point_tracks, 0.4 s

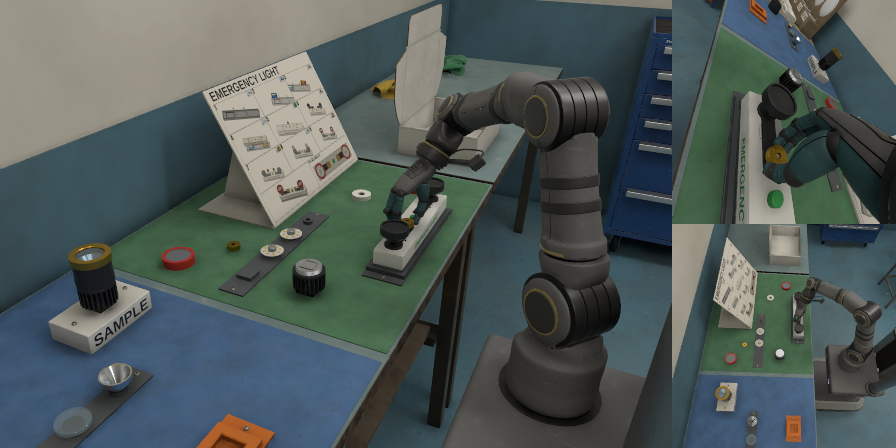R 134 -6 1113, -1 88 47, -89 20 -40, 22, tips 14 22 104, 20 56 105, 6 57 105. Base. Camera 1357, 1 -88 -47
0: (410.7, 160.5, 1.057)
1: (415.6, 217.8, 1.122)
2: (396.9, 222.2, 1.105)
3: (0.014, 0.022, 0.104)
4: (0.020, 0.056, 0.105)
5: (0.006, 0.057, 0.105)
base: (0.000, 0.000, 0.000)

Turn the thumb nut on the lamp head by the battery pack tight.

0: (410.7, 160.4, 1.056)
1: (411.6, 218.6, 1.117)
2: (401.2, 221.4, 1.107)
3: (0.014, 0.035, 0.101)
4: (0.019, 0.051, 0.103)
5: (0.005, 0.052, 0.103)
